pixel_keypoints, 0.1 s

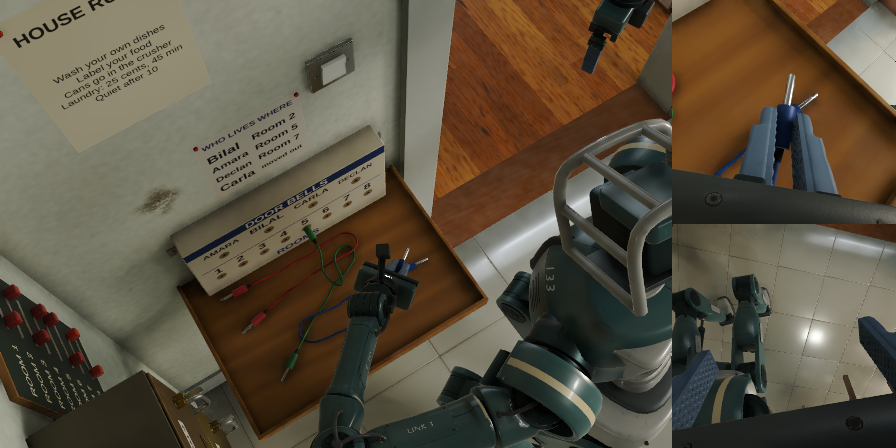R 454 -309 1298, 7 39 92, 57 -77 29, 110. L 127 88 1547, 33 -31 89, 91 35 -22, 13. Base. Camera 1536, -7 -39 -92

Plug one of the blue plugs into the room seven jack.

R786155500 L545586504559550507549547504 B500500500
